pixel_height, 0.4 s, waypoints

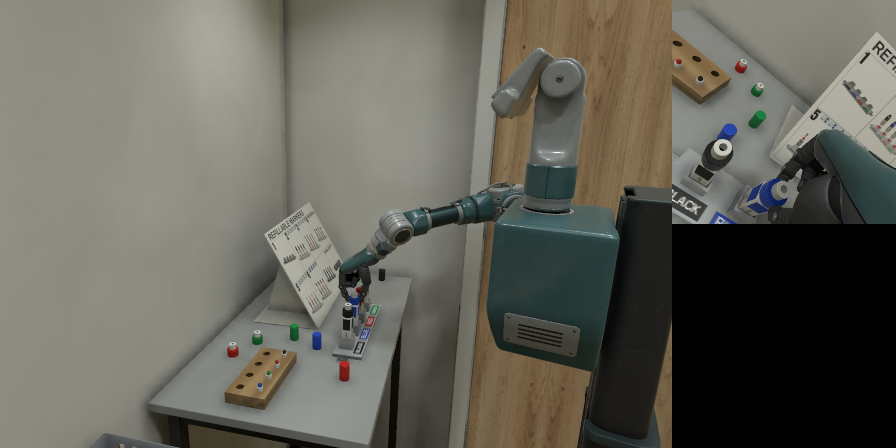R 50 505 1137, 1 100 0, -97 1 24, 10, tips 12 28 124, 17 61 125, 7 45 69, -10 42 62, -22 41 56. Base. Camera 617, 0 26 97, 100 -1 0

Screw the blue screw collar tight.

R352296111500500500508t503496499i498506500m500500499l500500500 B500500500
